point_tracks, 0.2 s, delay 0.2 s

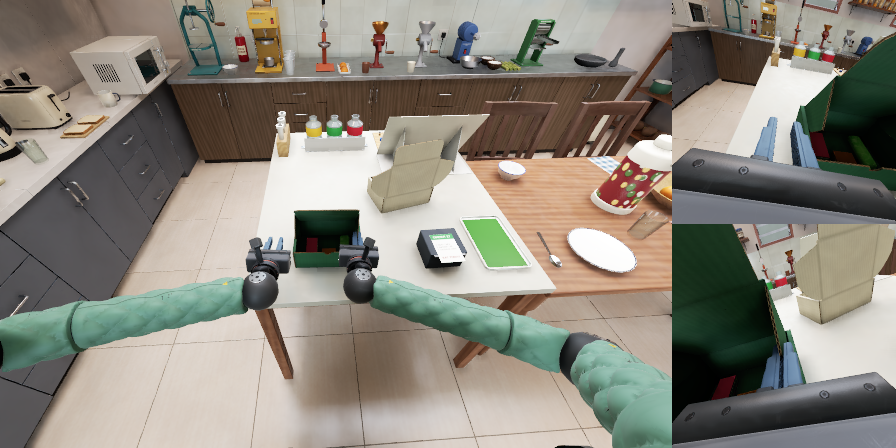R 66 38 864, 2 -57 82, 100 5 1, 2. L -181 53 818, -1 -49 87, 100 4 4, 20. Base. Head -2 45. Camera 745, 0 -71 -71
0: (357.8, 261.1, 0.766)
1: (352.5, 235.0, 0.864)
2: (359.5, 235.3, 0.865)
10: (266.3, 265.9, 0.714)
11: (281.3, 240.9, 0.819)
12: (267.8, 240.4, 0.817)
base: (0.000, 0.000, 0.000)
head: (-0.037, 0.782)

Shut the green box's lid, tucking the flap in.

0: (357.8, 261.0, 0.767)
1: (352.7, 234.9, 0.866)
2: (359.3, 235.2, 0.866)
10: (260.2, 216.6, 0.720)
11: (283.6, 216.8, 0.840)
12: (259.2, 206.9, 0.837)
head: (-0.040, 0.781)
